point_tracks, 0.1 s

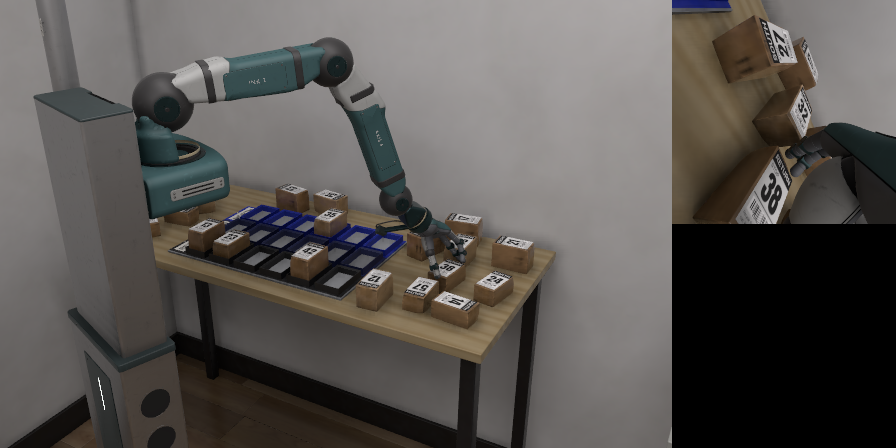R 274 101 1725, 37 92 9, 63 -32 71, 93, tips 15 -7 124, 21 109 123, 4 94 125. Base. Camera 851, -3 -91 -40
0: (429.7, 218.9, 1.714)
1: (435.2, 273.1, 1.685)
2: (459.0, 256.1, 1.765)
3: (0.015, -0.007, 0.124)
4: (0.021, 0.109, 0.123)
5: (0.004, 0.094, 0.125)
base: (0.000, 0.000, 0.000)

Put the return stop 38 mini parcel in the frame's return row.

0: (428.4, 217.2, 1.714)
1: (433.9, 271.6, 1.685)
2: (458.4, 253.9, 1.766)
3: (0.015, -0.017, 0.122)
4: (0.021, 0.108, 0.123)
5: (0.005, 0.112, 0.124)
